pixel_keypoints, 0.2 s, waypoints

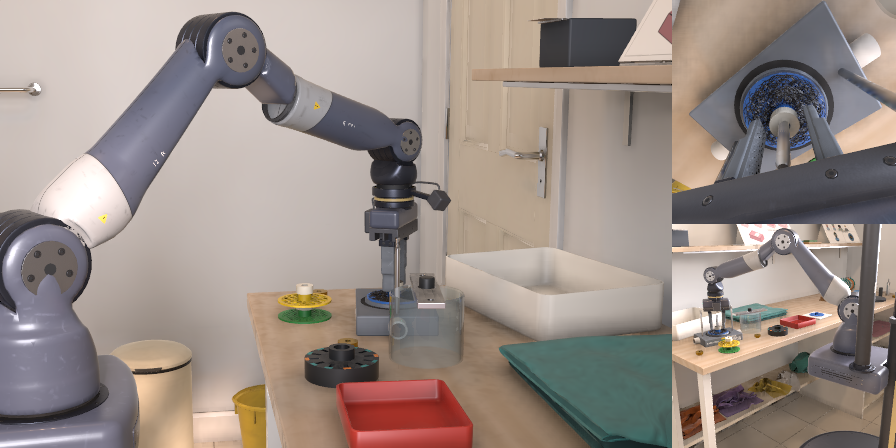R 93 90 1438, 1 99 16, -36 16 -92, 42. Camera 391, 0 -99 -16

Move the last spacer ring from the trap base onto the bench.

R558472500560579493553587507
